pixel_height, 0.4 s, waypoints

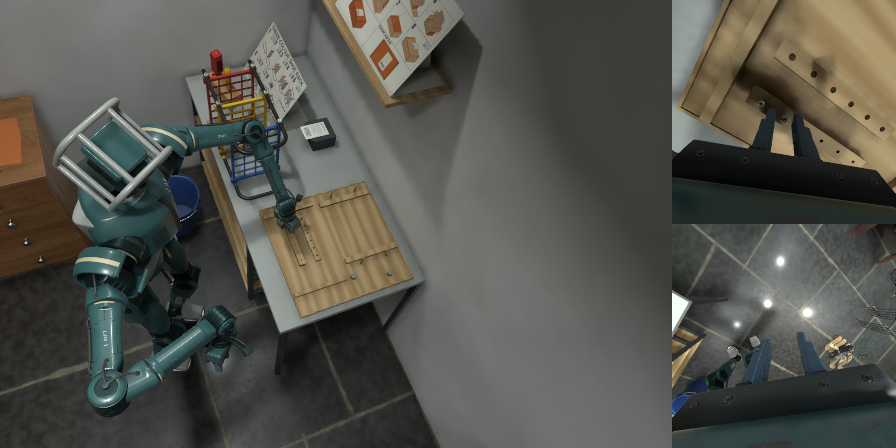R -121 1488 376, -1 96 -27, -28 -26 -93, 36. L 60 1807 1008, 11 99 11, 71 0 -70, 24. Base. Camera 1854, 12 86 50, 99 -14 0

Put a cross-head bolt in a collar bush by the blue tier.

R221361366500501499500 L288227047499500500476 B499499500
